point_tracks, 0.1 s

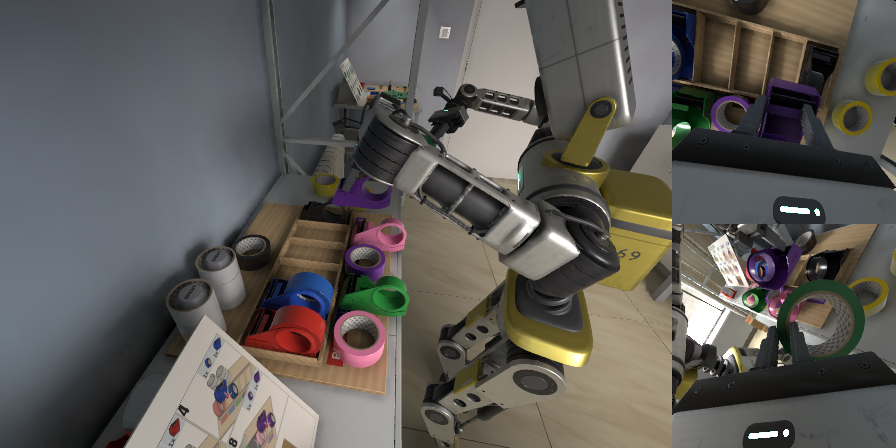R 302 -267 950, -62 75 -25, -52 -15 84, 17. L 34 -114 815, -37 71 60, 18 -58 80, 49. Base. Camera 605, 1 -80 -59
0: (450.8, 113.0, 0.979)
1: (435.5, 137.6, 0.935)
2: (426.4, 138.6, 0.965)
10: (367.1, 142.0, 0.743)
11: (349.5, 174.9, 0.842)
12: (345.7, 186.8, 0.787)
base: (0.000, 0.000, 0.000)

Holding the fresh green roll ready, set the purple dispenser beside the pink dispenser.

0: (450.9, 112.9, 0.979)
1: (433.5, 137.7, 0.941)
2: (428.5, 138.2, 0.958)
10: (379.2, 137.7, 0.776)
11: (360.4, 171.1, 0.868)
12: (358.4, 179.2, 0.828)
